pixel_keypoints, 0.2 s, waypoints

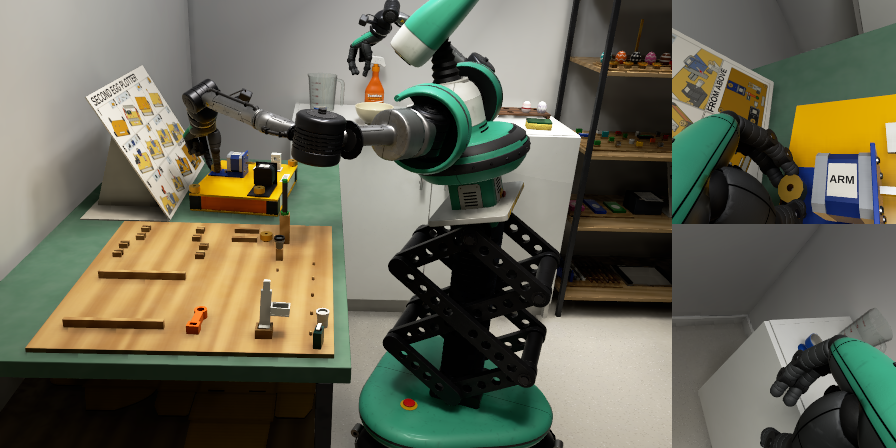R 78 -495 2065, -3 92 38, -69 -30 66, 26, tips 15 26 124, 24 68 125, 7 67 125, -10 40 66, -22 39 59. L -293 -143 1544, 13 89 44, 40 36 -84, 17, tips 15 -30 124, 23 -63 125, 6 -61 124, -10 -41 59, -21 -41 54. Base. Camera 1378, 3 -92 -38

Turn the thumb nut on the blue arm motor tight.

R525214500528273500518270500t500500500r500500499l501500499 L370338509378412505380409499t501485496i500505499m499504499r500499498l500499498 B500500500
